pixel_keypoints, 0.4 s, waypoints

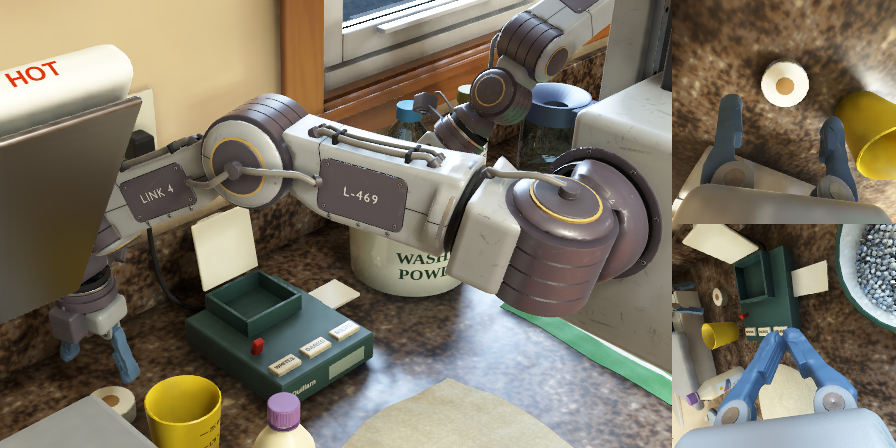R 86 -35 1250, -65 68 33, 53 9 84, 0. L -273 156 1118, 2 83 55, 89 24 -39, 72. Base. Camera 784, 1 -87 -50

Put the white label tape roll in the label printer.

R630359500561457498570459501 L257639533 B500500500
